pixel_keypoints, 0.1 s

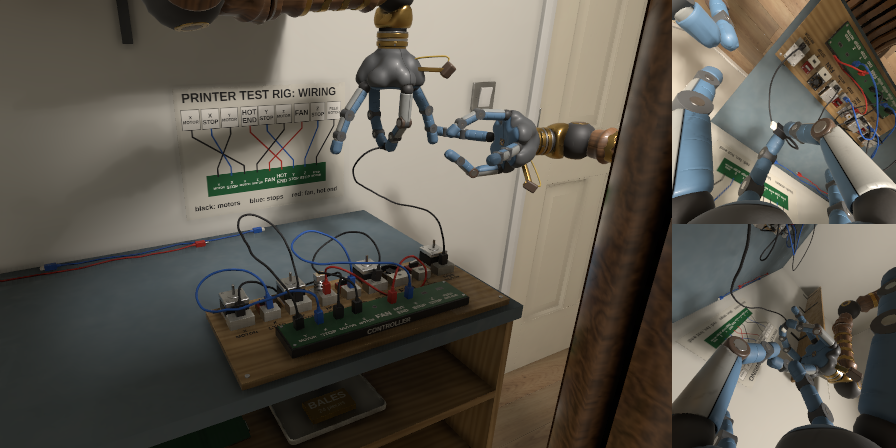R 247 -168 1002, -99 5 -14, 1 -93 -37, 24, tips 0 -21 178, 146 0 157, 0 22 179, -145 0 159. L 104 -167 972, -1 93 36, 46 33 -82, 6, tips 0 13 178, 116 0 177, 0 -13 178, -116 0 177. Base. Camera 451, 1 -93 -37

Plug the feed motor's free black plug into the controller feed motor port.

R648378492593398493595363491t500500500i500500500m500500500r498500499 L553285500552378503547376498t500484491i500500500m500523485r500500500 B500500500
